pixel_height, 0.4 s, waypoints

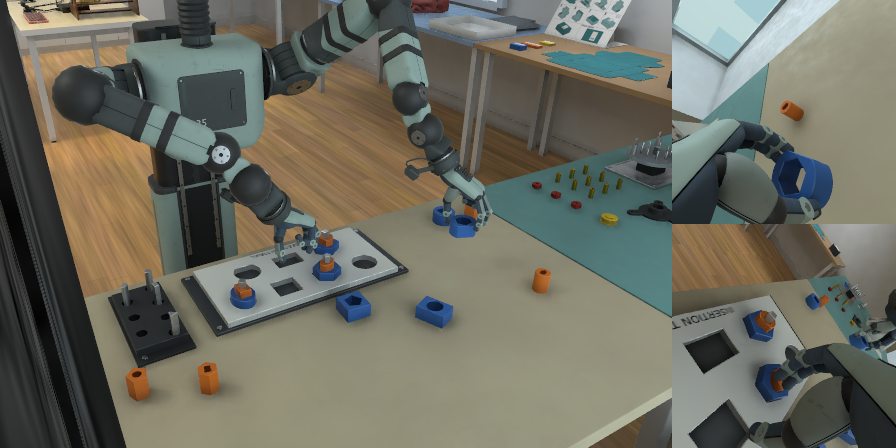R -72 610 988, 0 100 1, 76 0 65, 44, tips 12 11 105, 20 67 105, 6 68 105, -9 34 55. L 266 593 1085, 2 100 3, -91 0 41, 46, tips 13 -10 104, 21 -69 105, 5 -69 105, -8 -35 48. Base. Camera 698, 1 49 87, 100 -1 0

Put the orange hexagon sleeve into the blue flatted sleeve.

R267279088500514500499t500500500i500500500m500499500r500500500 L418223106501561499485t504464489i498519496m500520495r500499499 B500500500
